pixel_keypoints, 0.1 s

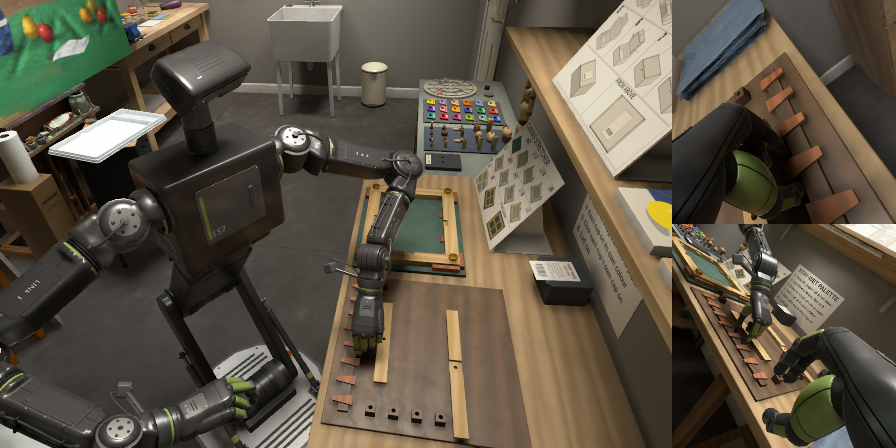R -183 347 825, 43 49 76, 69 -72 7, 36, tips 15 22 124, 24 72 125, 6 72 125, -10 40 66, -22 39 59. L 61 298 1083, 3 79 61, 16 -61 78, 18, tips 15 -24 125, 15 -70 125, 6 -44 75, -10 -40 66, -22 -39 59. Base. Camera 926, -3 -79 -61

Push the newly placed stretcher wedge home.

R361752500394786500413756500t500500500i500500500m500501500r500500500l500500500 L524629500524669497523684503t500500500i500500500m499500500r500500500l501499500 B500500500
